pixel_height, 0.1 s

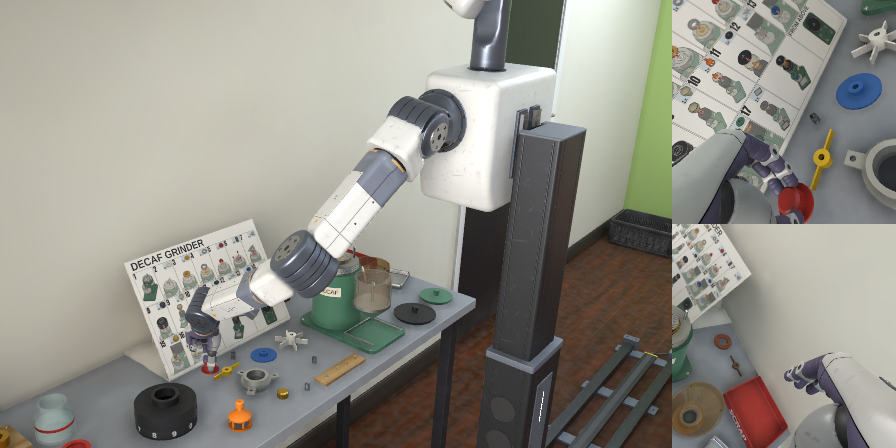R 200 565 1970, 0 100 0, -99 0 16, 96, tips 15 -12 123, 21 106 124, 4 106 125, -13 107 122, -28 104 102. L -269 896 1426, -1 100 -1, 24 -1 -97, 19, tips 14 -29 124, 24 -63 125, 6 -64 124, -10 -40 61, -21 -39 55. Base. Camera 961, 1 36 93, 100 -3 0

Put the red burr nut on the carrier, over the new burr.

R399166396t500500500i500500500r500500500 L225340102501489499485t503483495i499508497m500506497r500500498l500500498
